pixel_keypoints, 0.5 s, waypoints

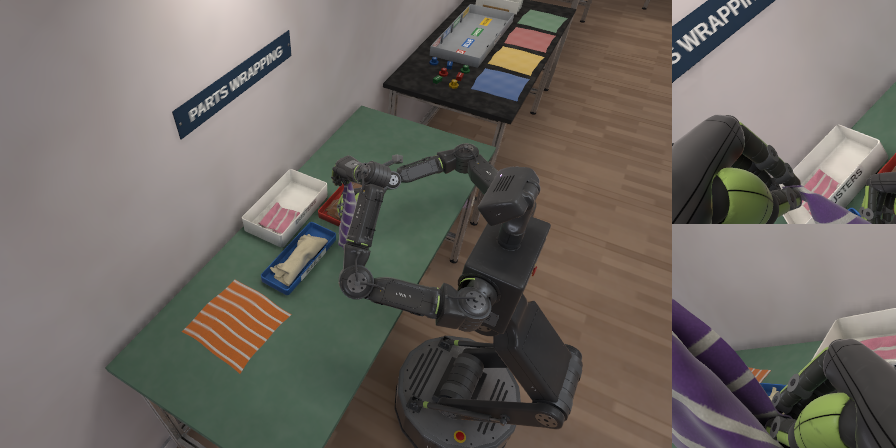R 27 -29 1709, -39 88 -27, -92 -36 16, 0, tips 15 40 125, 22 51 126, 4 48 126, -13 47 122, -28 49 110. L 36 -140 1522, -13 41 90, 58 77 -27, 0, tips 16 -44 125, 20 -56 127, 4 -43 123, -13 -47 122, -28 -49 110. Base. Camera 1407, -1 -69 -73

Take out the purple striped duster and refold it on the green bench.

R522436498511482503506479503t502521492i498489495m501494496r500500500l500500500 L515406500511439501507432501t501481492i500515495m500500499r500500500l500499500 B500500500
